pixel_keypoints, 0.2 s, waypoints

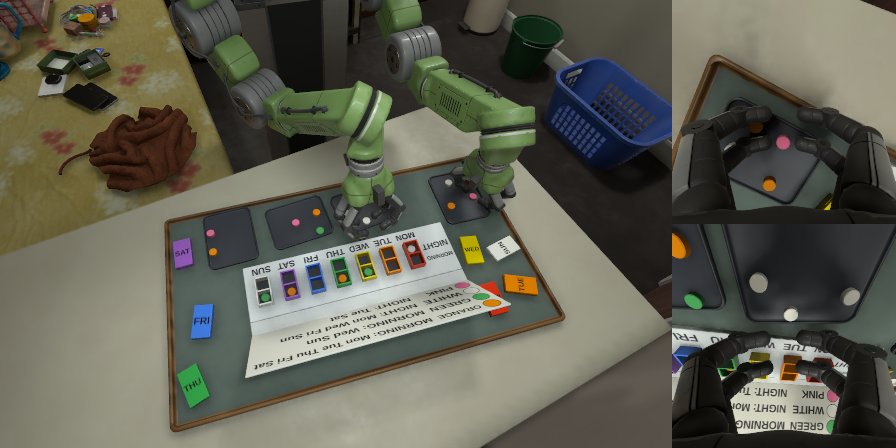R 70 7 714, 11 70 71, 91 -35 21, 25, tips 18 -21 131, 18 20 131, -18 20 130, -18 -20 130. L 322 -73 790, 20 31 93, 66 65 -36, 24, tips 18 20 131, 18 -20 131, -18 -21 131, -18 20 130. Base. Camera 666, 0 -49 -87

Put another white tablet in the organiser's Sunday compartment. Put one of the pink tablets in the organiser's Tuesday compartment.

R531438533523510530545498530t500500500i500501500m500500500r500500500 L651414500648459502634442499t500500501i500500500m500500500r500500500 B500500500
